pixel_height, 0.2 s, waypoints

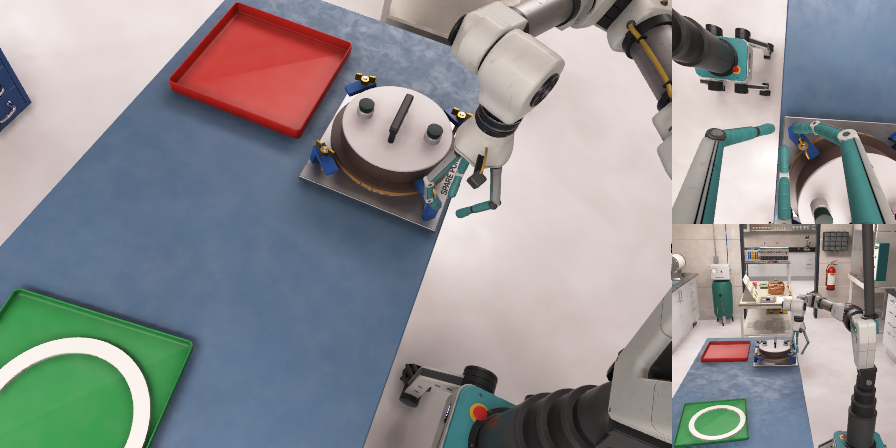R 270 698 477, -1 100 0, -66 0 75, 31, tips 0 -23 200, 19 11 200, -19 11 200. Base. Camera 794, 9 85 52, 99 -10 0

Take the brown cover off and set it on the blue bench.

R442212061499510499501t500500500i500500500m500500500
